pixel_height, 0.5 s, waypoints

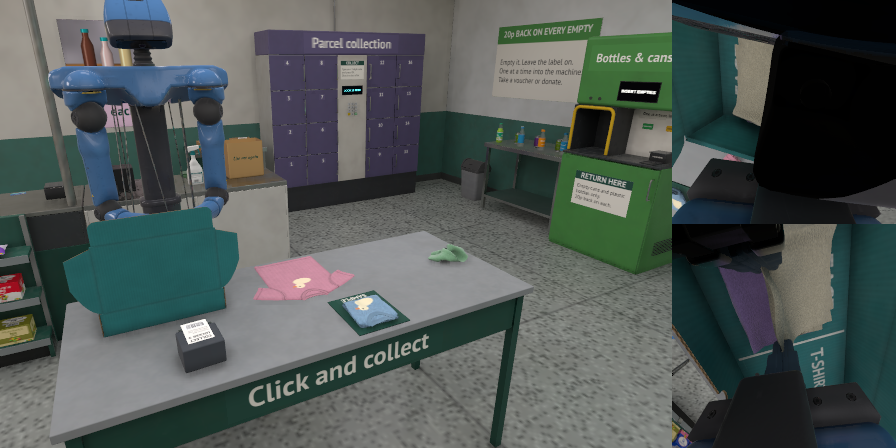R -615 759 1454, 9 98 -16, 43 -19 -88, 3. L -516 758 1503, 7 98 -18, -44 19 88, 3. Base. Camera 830, 0 34 94, 100 1 0

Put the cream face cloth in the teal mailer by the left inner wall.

R169288041505499501498 L199281041505500502497 B500500500
